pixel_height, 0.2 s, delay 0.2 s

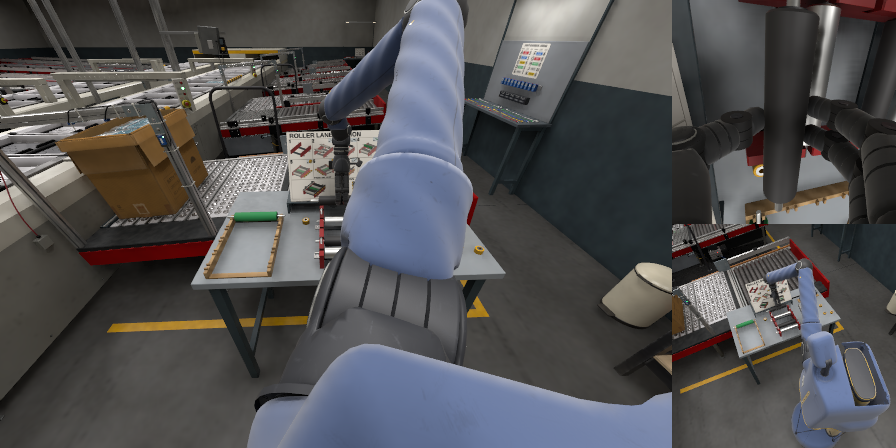R 21 531 878, 1 96 -29, 4 -29 -95, 33, tips 0 -27 175, 15 28 178, -15 28 178. Base. Head -74 37. Camera 653, 0 60 80, 100 0 0

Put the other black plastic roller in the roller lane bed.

R344202096498500499485t500526490i500476492m500476492 B500500500 E500500
